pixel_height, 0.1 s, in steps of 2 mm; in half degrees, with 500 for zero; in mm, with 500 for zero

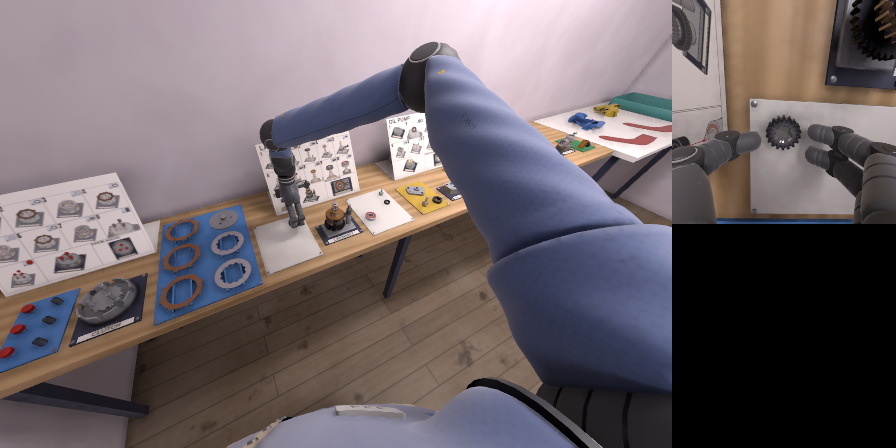R -176 641 671, 0 100 -4, 43 -3 -90, 54, tips 0 -39 163, 15 37 164, -15 37 164. Camera 1478, 0 71 71, 100 0 0

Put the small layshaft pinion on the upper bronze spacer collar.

R293221407500500500496t500503498i500499500m500498500
